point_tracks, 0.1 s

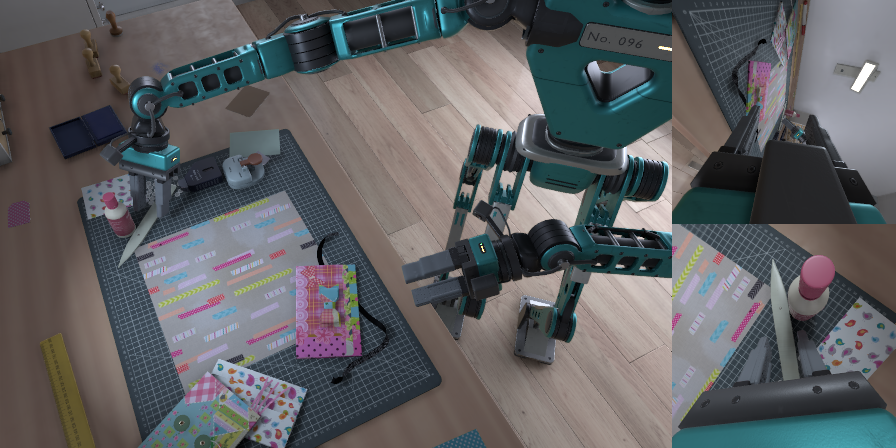R -347 -34 1066, -14 86 49, -95 -26 18, 38. L 122 93 866, -94 29 15, -30 -56 -77, 66. Camera 868, -1 -59 -81
0: (148.5, 145.7, 1.006)
1: (164.2, 208.8, 1.061)
2: (136.5, 201.1, 1.071)
10: (492.9, 261.4, 0.848)
11: (409.7, 269.9, 0.833)
12: (420.5, 296.7, 0.900)

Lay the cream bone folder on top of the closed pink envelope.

0: (148.3, 146.2, 1.006)
1: (163.7, 209.3, 1.060)
2: (136.1, 201.5, 1.071)
10: (492.8, 261.5, 0.848)
11: (409.6, 269.9, 0.833)
12: (420.4, 296.8, 0.900)
